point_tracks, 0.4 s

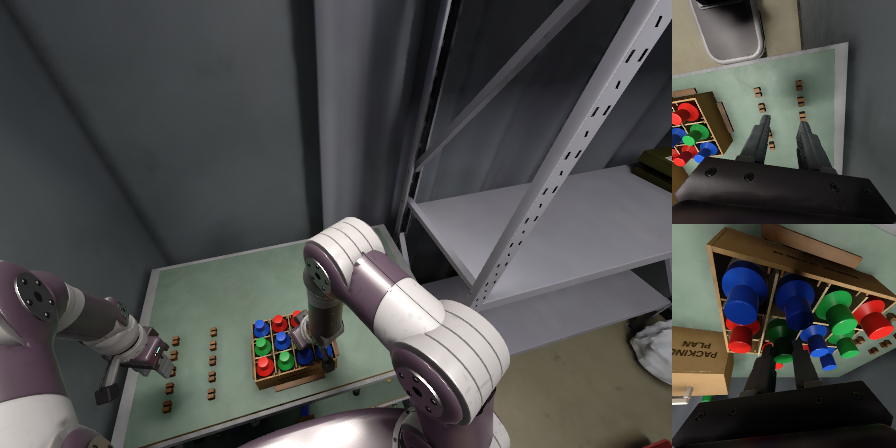R -96 294 786, -33 36 87, -76 45 -47, 26. L -403 327 643, 0 72 69, -100 -6 6, 38. Base. Camera 882, 0 -73 -69
0: (311.2, 327.8, 0.681)
1: (306.7, 324.5, 0.797)
2: (293.1, 335.0, 0.775)
10: (129.9, 345.7, 0.560)
11: (143.9, 367.0, 0.644)
12: (168.5, 369.3, 0.641)
base: (0.000, 0.000, 0.000)

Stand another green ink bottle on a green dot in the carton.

0: (311.7, 331.3, 0.691)
1: (306.4, 328.0, 0.805)
2: (294.5, 337.3, 0.786)
10: (129.7, 345.9, 0.559)
11: (143.8, 367.3, 0.644)
12: (168.5, 369.5, 0.641)
